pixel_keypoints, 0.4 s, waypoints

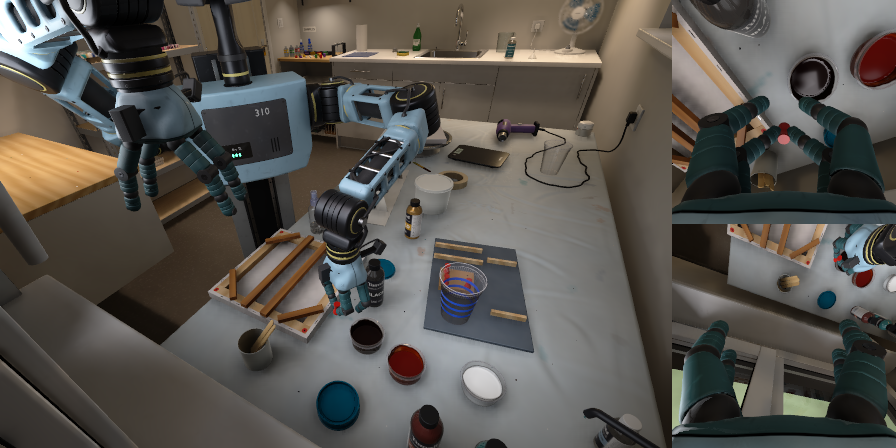R -193 -36 413, 6 82 57, 98 5 -17, 112, tips 19 -66 131, 19 66 131, -19 66 131, -19 -66 131. L 19 160 648, 4 80 60, 50 50 -71, 29, tips 18 23 131, 19 -23 131, -19 -10 129, -19 10 128. Base. Camera 602, -6 -82 -57

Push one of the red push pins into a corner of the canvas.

R315313500i500500500m500500500 L471571540479644536474620533t500500500i500500500m500520489r500480489 B500500500
